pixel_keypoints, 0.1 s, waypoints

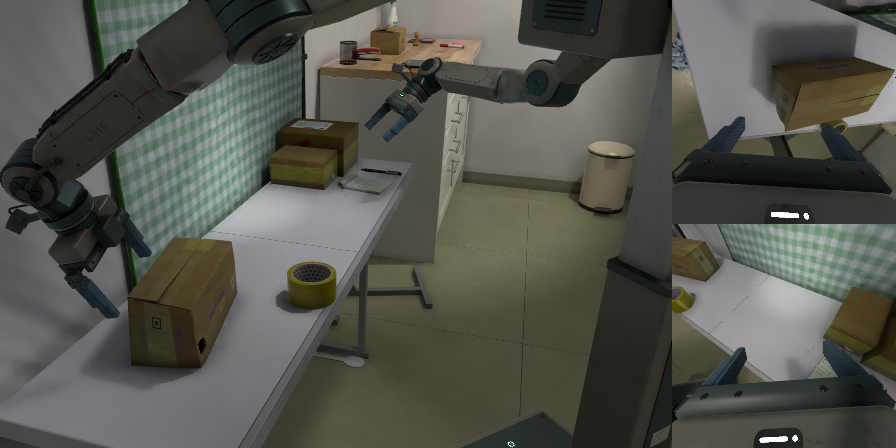R 114 -250 1611, -71 71 4, -34 -38 86, 110. L -314 82 904, 34 71 61, 16 -69 71, 110. Camera 626, 1 -91 -41

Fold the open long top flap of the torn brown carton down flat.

done
